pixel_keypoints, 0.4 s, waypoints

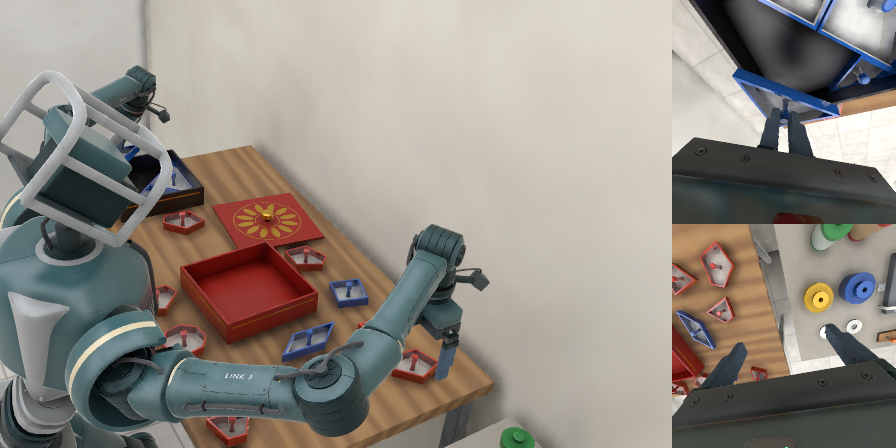R 140 209 1281, -9 83 55, 53 51 -68, 110. L -572 -200 2010, -41 75 52, -9 54 -84, 13. Base. Camera 1103, 9 -83 -55

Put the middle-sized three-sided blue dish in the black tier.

R593600500560650500606721500 L296336503282395506285389501 B500499500
